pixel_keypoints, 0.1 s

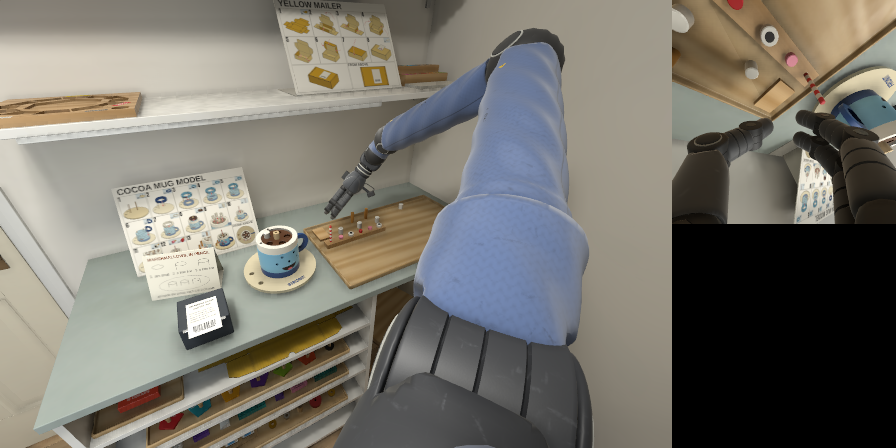R -10 -51 1098, -57 73 38, -27 27 -92, 26, tips 0 -25 177, 15 24 178, -15 23 178. Base. Head -60 32. Camera 664, 0 -85 -53

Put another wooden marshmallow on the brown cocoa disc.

R521453542504487532502490543t500500499i500500500m500500500
